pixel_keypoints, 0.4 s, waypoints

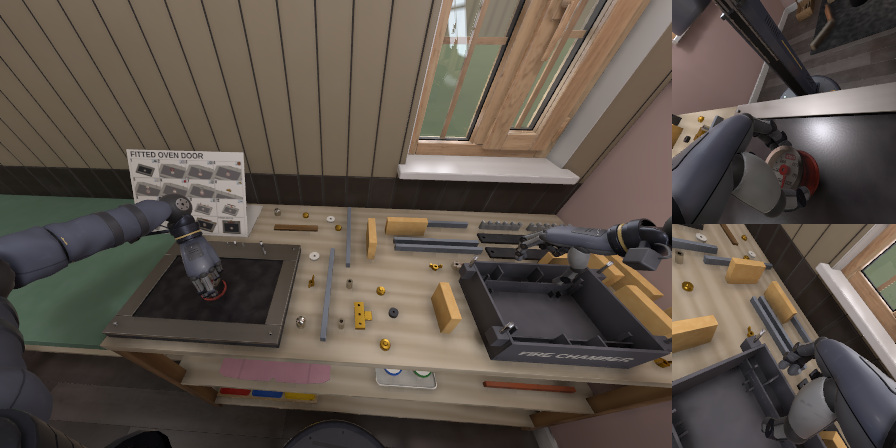R 463 98 509, 0 74 67, -45 -60 67, 63, tips 15 8 124, 23 86 126, 6 86 125, -10 40 66, -21 39 60. L -354 167 620, 0 73 68, -56 -56 60, 51, tips 21 -12 124, 24 -77 125, 7 -79 125, -10 -43 56, -22 -42 51. Base. Head 8 42. Camera 599, 0 -74 -67

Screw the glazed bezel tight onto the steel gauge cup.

R738505504722585499681543507t500500500m500500500r500501499l501499499 L353548502371577495374600508t486481497i499509499m500512497r500500500l500500500 B500500500 E497500
